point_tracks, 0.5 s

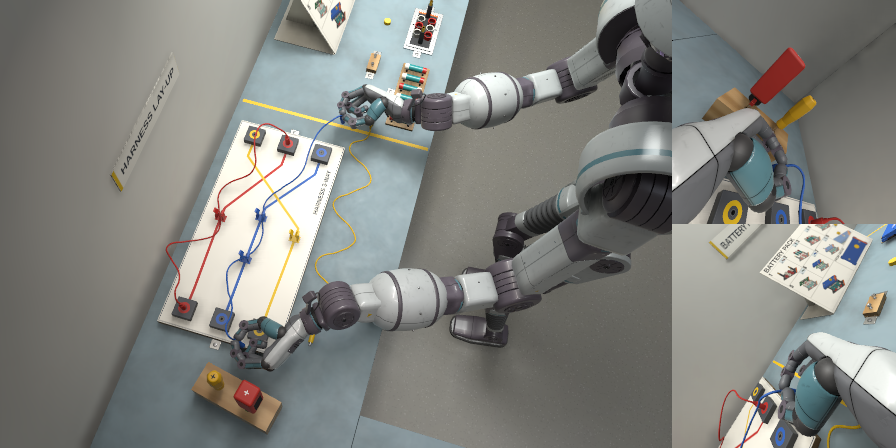R 13 -284 1659, -89 46 4, -36 -75 55, 0, tips 21 48 133, 30 62 136, 9 56 78. L -231 263 1406, -95 -11 29, 17 -96 22, 0, tips 22 -47 133, 27 -66 137, 9 -56 78. Base. Camera 1495, 4 -41 -91
0: (380.4, 95.1, 1.655)
1: (341.4, 118.5, 1.654)
2: (338.7, 113.5, 1.665)
3: (0.021, 0.048, 0.133)
4: (0.030, 0.062, 0.136)
5: (0.009, 0.056, 0.078)
10: (281.9, 348.6, 1.372)
11: (233.4, 335.3, 1.408)
12: (231.5, 344.2, 1.404)
13: (0.022, -0.047, 0.133)
14: (0.027, -0.066, 0.137)
15: (0.009, -0.056, 0.078)
base: (0.000, 0.000, 0.000)

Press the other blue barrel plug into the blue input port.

0: (380.0, 95.1, 1.656)
1: (341.2, 118.6, 1.655)
2: (338.4, 113.6, 1.666)
3: (0.025, 0.057, 0.129)
4: (0.030, 0.053, 0.130)
5: (0.009, 0.056, 0.079)
10: (281.9, 348.6, 1.372)
11: (233.4, 335.4, 1.409)
12: (231.5, 344.3, 1.404)
13: (0.025, -0.056, 0.128)
14: (0.029, -0.055, 0.130)
15: (0.009, -0.056, 0.079)
